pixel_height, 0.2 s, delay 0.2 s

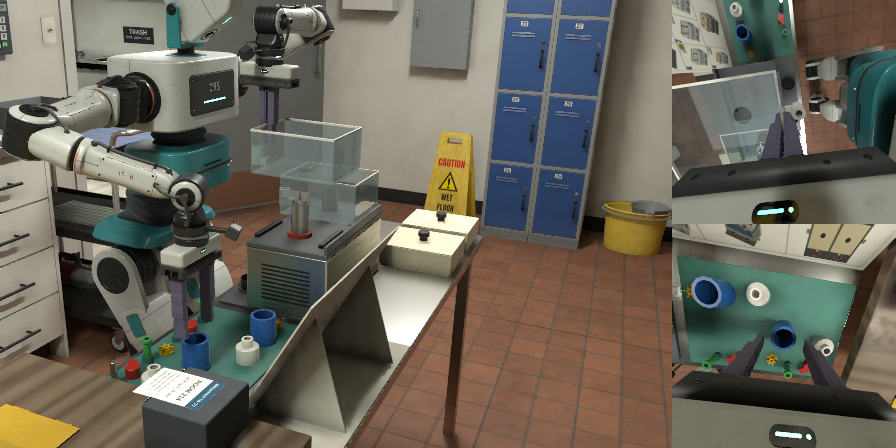R -250 593 1147, 0 100 0, -39 0 -92, 73. L -146 308 1534, -1 100 1, -92 -1 39, 3. Base. Camera 687, 1 32 95, 100 -3 0

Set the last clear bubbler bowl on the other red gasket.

R194322094 L260156337498500499497 B500500500
